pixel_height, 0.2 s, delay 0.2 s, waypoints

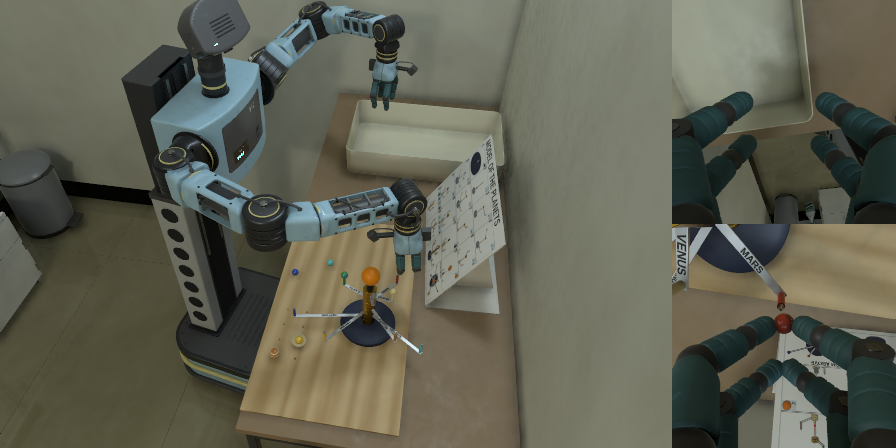R 171 1013 858, 9 100 0, 0 0 100, 10, tips 19 -13 131, 19 13 131, -19 5 131, -19 -8 130. L 140 903 1417, 0 100 0, -34 0 -94, 43, tips 19 30 131, 19 -29 131, -19 -29 131, -19 29 131. Base. Camera 1175, 0 71 70, 100 0 0

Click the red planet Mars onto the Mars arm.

R406268153500501500490t500503499i500496498m500495498r500504498 L382099272500500500501t500500500i500500501m500500501r500500501 B500500500
